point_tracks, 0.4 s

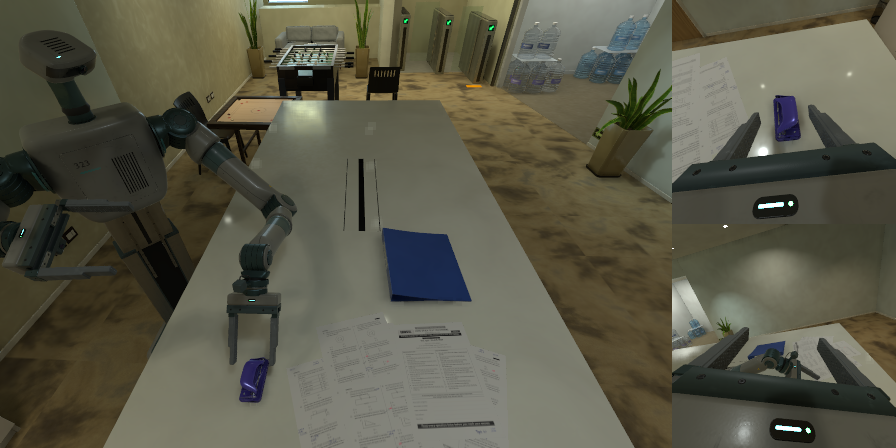R -430 26 616, 99 -2 10, 6 88 -47, 128. L -212 344 800, -1 100 -7, -100 -1 4, 90. Camera 842, -2 -76 -65
0: (49.3, 237.5, 0.604)
1: (125.2, 203.9, 0.651)
2: (105.1, 272.0, 0.581)
10: (253.4, 310.2, 0.808)
11: (230.7, 357.5, 0.802)
12: (273.1, 358.7, 0.797)

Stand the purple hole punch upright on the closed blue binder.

0: (49.2, 237.5, 0.604)
1: (125.0, 204.0, 0.651)
2: (105.0, 272.0, 0.581)
10: (254.7, 325.9, 0.817)
11: (231.7, 372.4, 0.812)
12: (273.5, 374.6, 0.805)
